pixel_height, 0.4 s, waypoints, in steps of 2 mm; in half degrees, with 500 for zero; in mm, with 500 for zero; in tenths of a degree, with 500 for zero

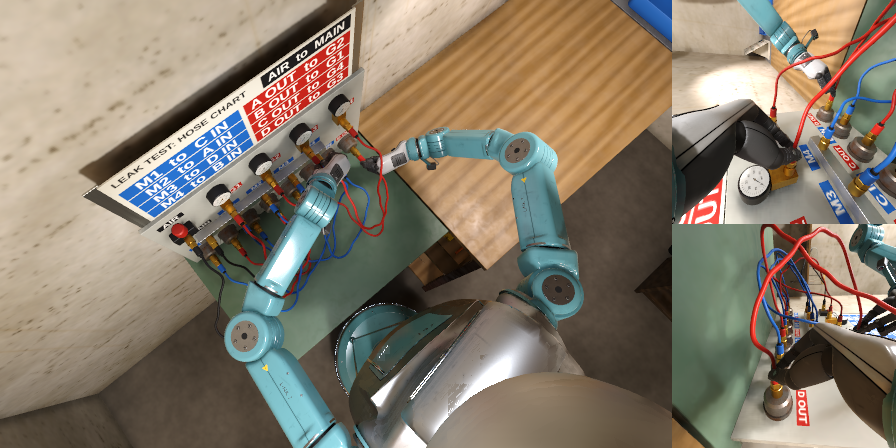R 92 1162 492, -65 66 38, -68 -26 -69, 0, tips 20 39 125, 16 58 127, 6 44 70. L -34 964 403, -42 74 53, -78 0 -63, 0, tips 20 -34 125, 18 -50 125, 6 -44 65. Base. Camera 2104, 0 97 25, 100 0 0

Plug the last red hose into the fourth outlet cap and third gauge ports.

R364159470501502500500t495508497i501488496m500500500 L317162567501498502500t500463483i506533481m500499499 B501500500
